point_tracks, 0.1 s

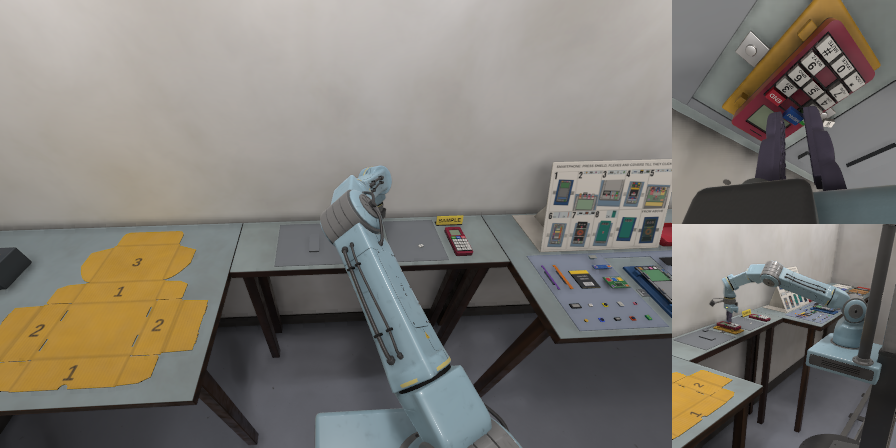R 117 14 975, 1 73 68, -51 59 -63, 16. Camera 1536, 0 -73 -68
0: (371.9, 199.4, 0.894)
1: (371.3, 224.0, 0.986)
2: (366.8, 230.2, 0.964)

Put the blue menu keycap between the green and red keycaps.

0: (372.0, 199.4, 0.897)
1: (371.7, 223.9, 0.989)
2: (366.7, 229.5, 0.969)
